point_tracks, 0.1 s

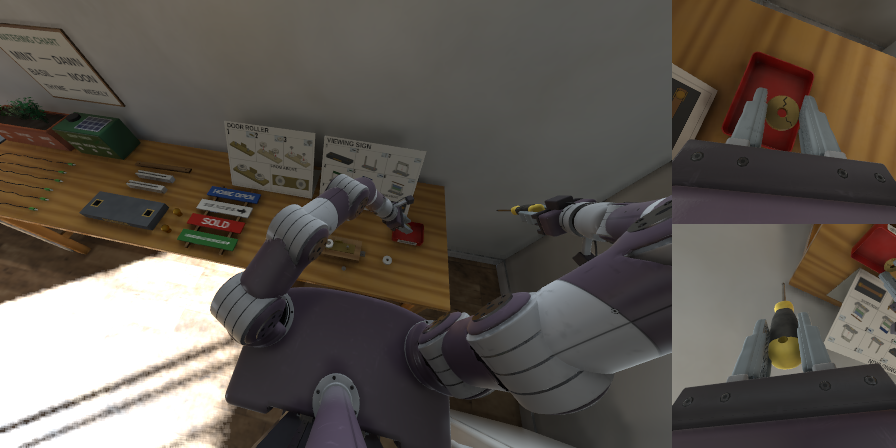R 516 -28 586, 14 -13 98, -90 40 18, 31. L 290 8 913, 70 39 60, -3 86 -52, 37. Base. Camera 879, 0 -52 -86
0: (573.6, 217.4, 0.468)
1: (542.5, 208.5, 0.581)
2: (522.0, 216.4, 0.591)
10: (390.0, 212.9, 0.841)
11: (407.2, 231.1, 0.898)
12: (405.3, 219.1, 0.927)
base: (0.000, 0.000, 0.000)

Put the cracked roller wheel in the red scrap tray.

0: (573.7, 217.5, 0.468)
1: (540.7, 209.2, 0.582)
2: (523.8, 215.6, 0.589)
10: (396.0, 211.5, 0.845)
11: (412.9, 229.3, 0.903)
12: (410.8, 217.7, 0.931)
